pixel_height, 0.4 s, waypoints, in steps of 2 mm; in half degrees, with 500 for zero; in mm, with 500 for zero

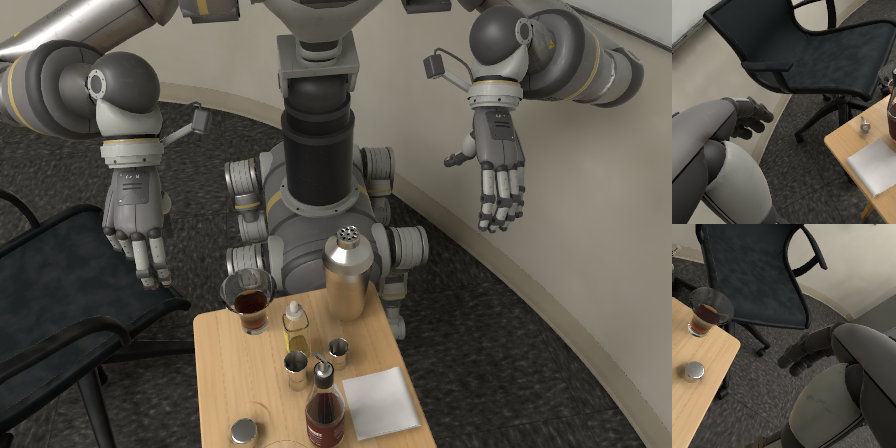R -210 473 405, 0 100 0, 10 0 -99, 66, tips 13 0 104, 20 77 105, 5 79 105, -8 33 56, -18 33 50. L 171 452 491, -23 97 -8, -20 3 98, 81, tips 12 26 94, 18 -103 95, 3 -103 97, -11 -104 93, -24 -100 76. Camera 1431, 0 72 70, 100 0 0

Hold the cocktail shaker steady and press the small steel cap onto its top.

R179301451499509500489t500506500i500497501m500496500r500501499l500500499 L447219461490495532500t500498501i500501501m500501500r500500500l500500500
